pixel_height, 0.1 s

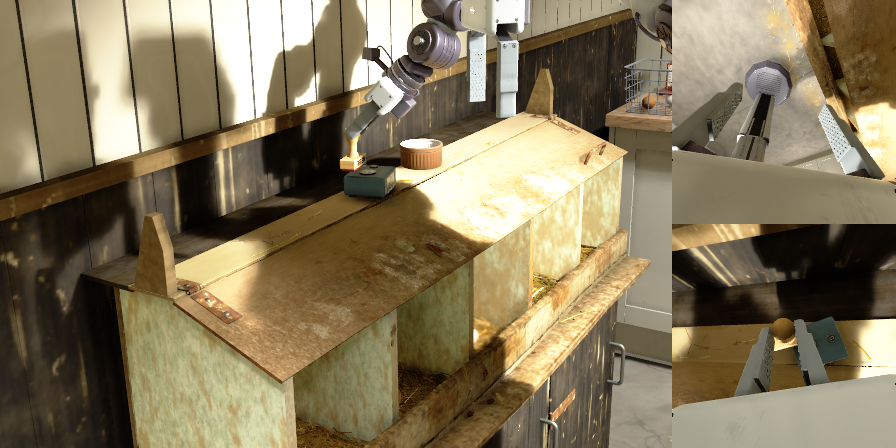R 15 371 1639, -64 71 29, 41 -1 91, 27. L 189 223 1158, 0 100 0, -17 0 99, 104. Camera 854, -1 31 95, 100 4 0

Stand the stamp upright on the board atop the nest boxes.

R339144474499499500473 L490098631500500500500
